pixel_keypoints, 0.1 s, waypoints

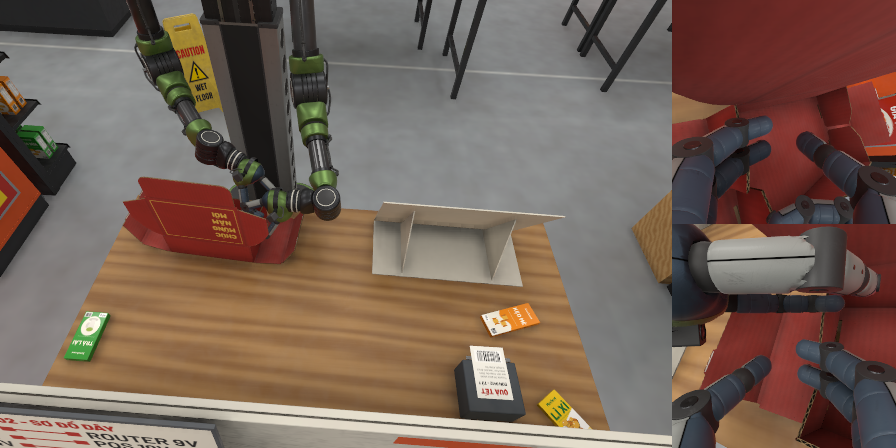R -202 -37 1100, 39 91 13, -92 37 15, 20, tips 0 -19 146, 12 18 147, -12 18 147. L -242 12 1057, -79 53 30, -60 -76 -24, 20, tips 0 19 145, 12 -18 147, -12 -18 147. Base. Camera 955, 2 -61 -80

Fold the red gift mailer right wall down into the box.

R408425508437474505422486505t500500500i500501500m500511503 L443467510404491510417512516t500500501i500500500m500475503 B500499500
